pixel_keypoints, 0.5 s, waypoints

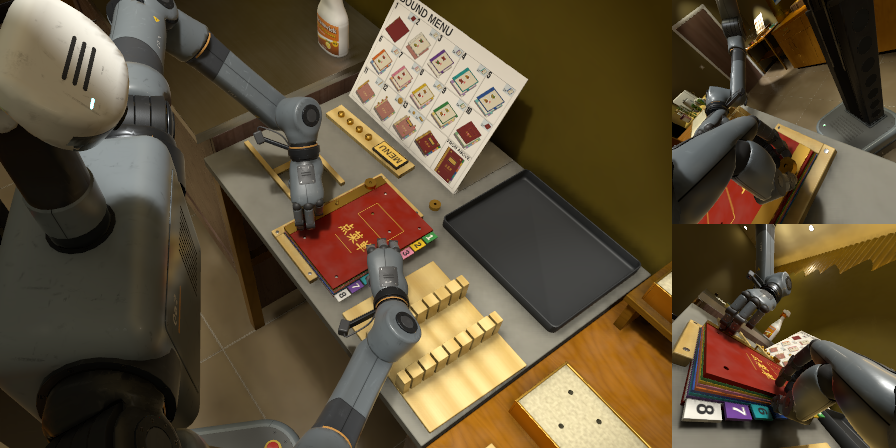R 81 78 1202, -1 -4 100, -3 -100 -4, 12, tips 17 33 124, 25 61 125, 6 61 124, -14 61 121. L -69 -15 1263, 3 61 80, -14 -79 60, 16, tips 17 -31 123, 25 -66 124, 6 -60 122, -14 -43 56. Base. Camera 1042, -1 -61 -79

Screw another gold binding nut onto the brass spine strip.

R543566501538565500538546501t500501500i500501500m500498500r500499500 L462433500467483496464494504t503466485i498521493m500511496r500500500 B500500499
